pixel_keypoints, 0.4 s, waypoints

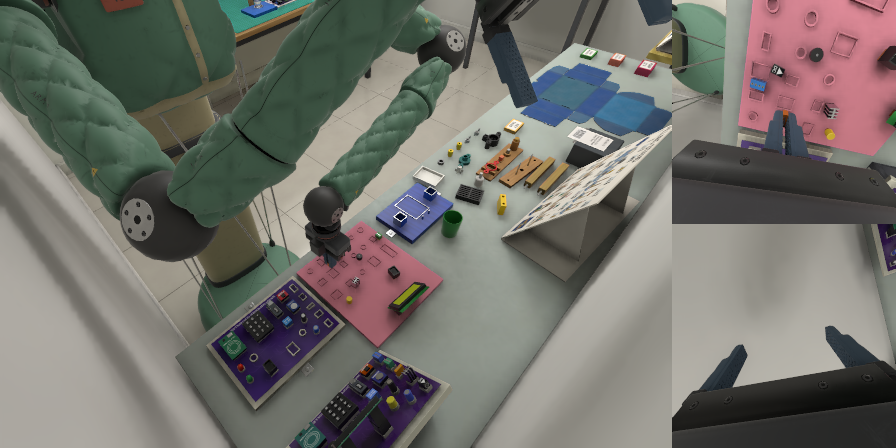R 200 -137 308, 31 95 -8, -28 17 94, 110. L -14 96 971, 6 65 76, 72 50 -48, 6. Camera 1649, -6 -65 -76

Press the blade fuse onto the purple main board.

R689101501 L470556441478601448474594445
